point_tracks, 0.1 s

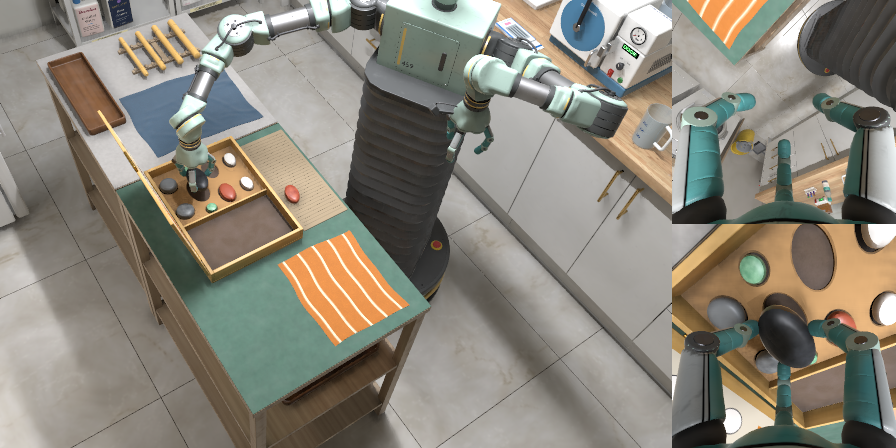R -418 -138 1945, -9 58 81, 90 39 -19, 61, tips 0 -39 146, 33 19 146, -33 19 146. L 310 -192 1637, -8 59 81, -42 -75 50, 73, tips 0 45 146, 39 -22 146, -39 -22 146. Base. Camera 1604, 9 -58 -81
0: (190.5, 149.4, 1.848)
1: (182.5, 171.3, 1.953)
2: (205.9, 181.7, 1.938)
3: (0.000, -0.039, 0.146)
4: (0.033, 0.019, 0.146)
5: (-0.033, 0.019, 0.146)
10: (471.3, 111.4, 1.540)
11: (449.6, 133.3, 1.660)
12: (469.0, 159.2, 1.613)
13: (0.000, 0.045, 0.146)
14: (0.039, -0.022, 0.146)
15: (-0.039, -0.022, 0.146)
base: (0.000, 0.000, 0.000)

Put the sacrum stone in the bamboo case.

0: (190.6, 150.1, 1.851)
1: (184.9, 172.9, 1.955)
2: (203.8, 181.6, 1.942)
3: (0.000, -0.028, 0.144)
4: (0.020, 0.011, 0.142)
5: (-0.020, 0.012, 0.143)
10: (471.3, 111.7, 1.539)
11: (449.5, 133.5, 1.660)
12: (469.0, 159.6, 1.613)
13: (0.000, 0.045, 0.147)
